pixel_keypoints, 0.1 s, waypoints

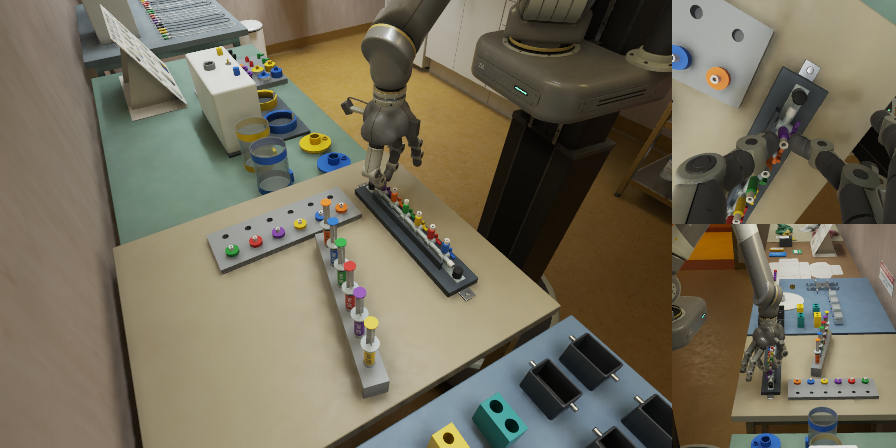R 104 -104 832, 4 70 71, 60 -59 55, 8, tips 0 -17 176, 30 94 176, 0 14 178, -30 94 177. Base. Camera 599, -4 -71 -70

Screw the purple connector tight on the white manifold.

R550349495545431491548417500t500498500i500500500m500502500r500500500 B500500500
